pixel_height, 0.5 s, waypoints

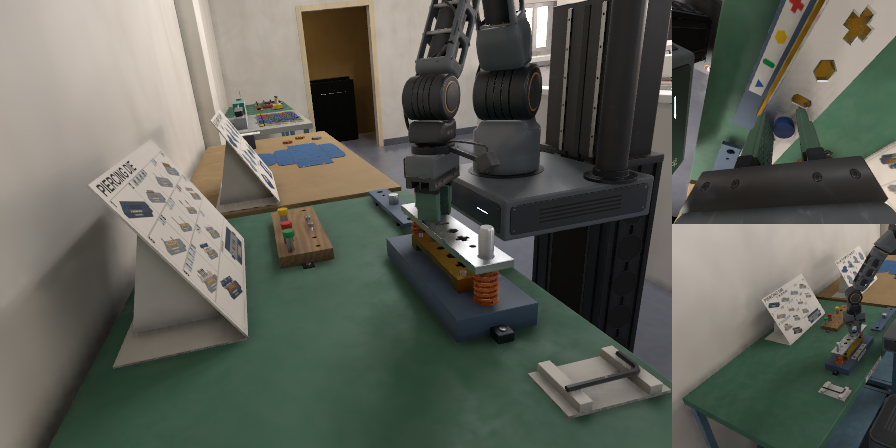R 143 254 708, 0 100 0, -62 0 -79, 31. Base. Camera 371, -4 34 94, 99 11 0

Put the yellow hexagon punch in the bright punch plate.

R419178170500500500503 B500500500
